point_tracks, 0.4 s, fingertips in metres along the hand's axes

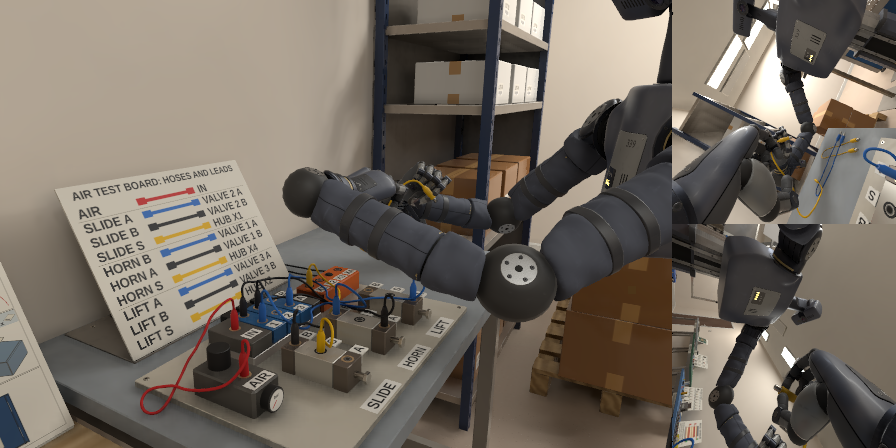R 195 -59 1013, -12 30 -95, 74 -61 -29, 0, tips 18 35 106, 19 55 108, 7 45 63, -10 43 56, -22 42 51. L 89 -13 901, 22 47 85, -74 65 -16, 13, tips 18 -27 106, 17 -67 108, 6 -43 74, -10 -40 66, -21 -39 60. Base. Camera 1251, 0 -97 -25
0: (427.0, 181.6, 1.126)
1: (426.5, 197.5, 1.016)
2: (434.2, 191.3, 1.010)
3 thumb: (0.018, 0.035, 0.106)
4 index: (0.019, 0.055, 0.108)
5 middle: (0.007, 0.045, 0.063)
6 ring: (-0.010, 0.043, 0.056)
7 little: (-0.022, 0.042, 0.051)
10: (373.1, 180.0, 0.799)
11: (377.0, 221.9, 0.899)
12: (390.2, 210.2, 0.904)
13 thumb: (0.018, -0.027, 0.106)
14 index: (0.017, -0.067, 0.108)
15 middle: (0.006, -0.043, 0.074)
16 ring: (-0.010, -0.040, 0.066)
17 little: (-0.021, -0.039, 0.060)
base: (0.000, 0.000, 0.000)

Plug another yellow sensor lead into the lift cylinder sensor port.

0: (427.1, 182.0, 1.124)
1: (427.2, 197.3, 1.013)
2: (435.1, 191.1, 1.007)
3 thumb: (0.020, 0.054, 0.096)
4 index: (0.024, 0.036, 0.092)
6 ring: (-0.011, 0.043, 0.056)
10: (385.3, 175.4, 0.835)
11: (400.7, 209.7, 0.935)
12: (414.7, 198.6, 0.931)
15 middle: (0.006, -0.044, 0.075)
